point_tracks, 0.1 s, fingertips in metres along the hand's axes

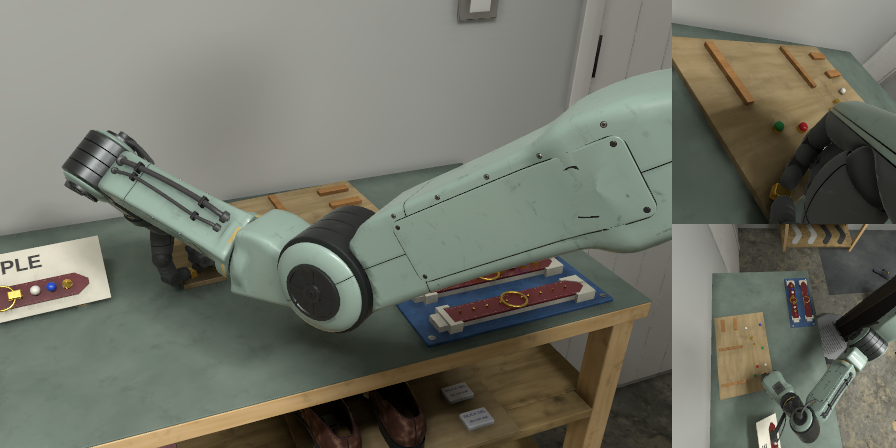R -215 81 970, 1 88 48, 64 -37 67, 0, tips 23 42 128, 24 69 131, 8 53 84, -13 50 74. Base. Camera 1393, -1 -88 -48
0: (183.7, 205.9, 0.912)
1: (188.0, 279.4, 0.963)
2: (198.5, 273.7, 0.977)
3 thumb: (0.023, 0.042, 0.128)
4 index: (0.024, 0.069, 0.131)
5 middle: (0.008, 0.053, 0.084)
6 ring: (-0.013, 0.050, 0.074)
base: (0.000, 0.000, 0.000)

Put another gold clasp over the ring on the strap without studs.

0: (188.8, 196.6, 0.906)
1: (193.0, 271.3, 0.956)
2: (203.3, 265.4, 0.970)
3 thumb: (0.022, 0.043, 0.128)
4 index: (0.024, 0.068, 0.130)
5 middle: (0.008, 0.052, 0.084)
6 ring: (-0.013, 0.049, 0.075)
